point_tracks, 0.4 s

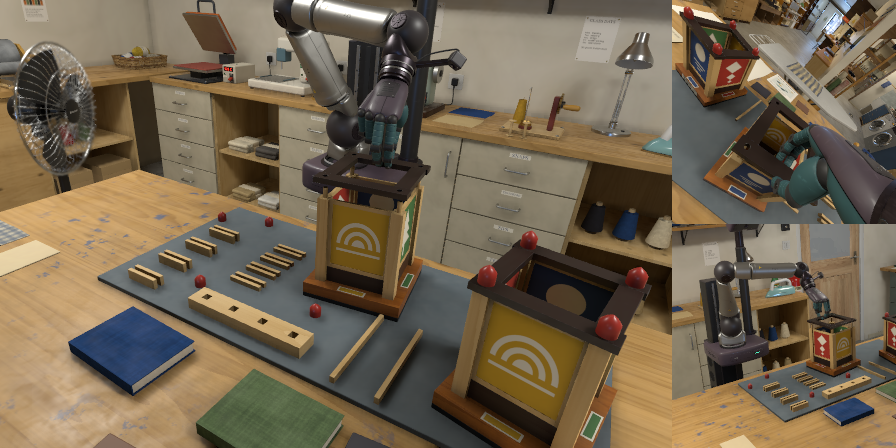R 93 -121 826, -4 90 44, -39 39 -83, 20, tips 15 29 124, 23 64 125, 6 64 125, -9 41 57, -21 38 54. Base. Camera 493, 5 -90 -44
0: (392.6, 89.8, 0.773)
1: (389.1, 154.2, 0.842)
2: (382.7, 160.1, 0.809)
3: (0.015, 0.029, 0.124)
4: (0.023, 0.064, 0.125)
5: (0.006, 0.064, 0.125)
6: (-0.009, 0.041, 0.057)
7: (-0.021, 0.038, 0.054)
base: (0.000, 0.000, 0.000)

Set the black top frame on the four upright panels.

0: (392.3, 96.2, 0.779)
1: (387.3, 161.0, 0.842)
2: (383.5, 164.7, 0.820)
3: (0.018, 0.054, 0.115)
4: (0.021, 0.052, 0.120)
5: (0.005, 0.052, 0.119)
7: (-0.020, 0.038, 0.055)
